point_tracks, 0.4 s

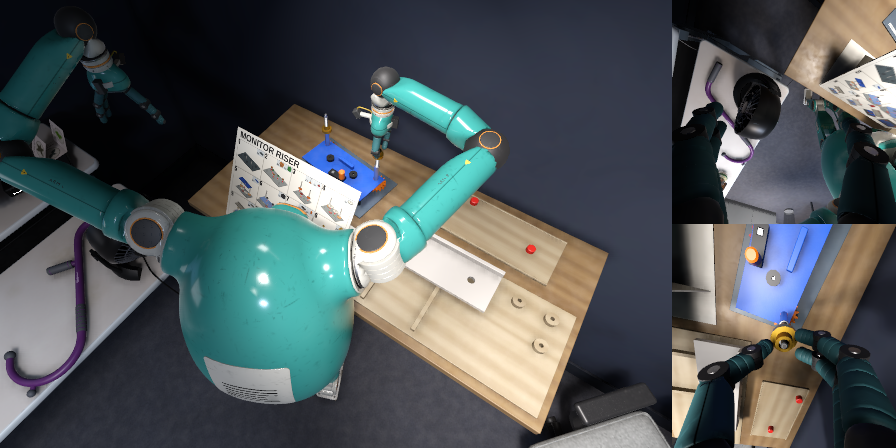R 128 -221 1140, 3 53 85, 34 -80 49, 23, tips 0 -20 145, 12 20 146, -12 20 146. L -515 -270 971, 3 54 84, 99 10 -11, 126, tips 0 75 145, 12 -74 147, -12 -74 147. Base. Camera 1876, -3 -54 -84
0: (380.9, 117.3, 1.039)
1: (375.9, 153.5, 1.130)
2: (380.1, 143.2, 1.151)
3: (0.000, -0.020, 0.145)
4: (0.012, 0.020, 0.146)
5: (-0.012, 0.020, 0.146)
10: (105.4, 74.6, 0.870)
11: (158.1, 117.9, 0.963)
12: (104.1, 113.8, 0.979)
13: (0.000, 0.075, 0.145)
14: (0.012, -0.074, 0.147)
15: (-0.012, -0.074, 0.147)
base: (0.000, 0.000, 0.000)

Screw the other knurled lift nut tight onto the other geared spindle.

0: (381.0, 118.1, 1.042)
1: (377.4, 153.0, 1.135)
2: (378.7, 145.4, 1.151)
3: (0.000, -0.010, 0.143)
4: (0.012, 0.013, 0.145)
5: (-0.012, 0.013, 0.145)
10: (105.5, 74.6, 0.870)
11: (158.1, 117.9, 0.963)
12: (104.1, 113.8, 0.979)
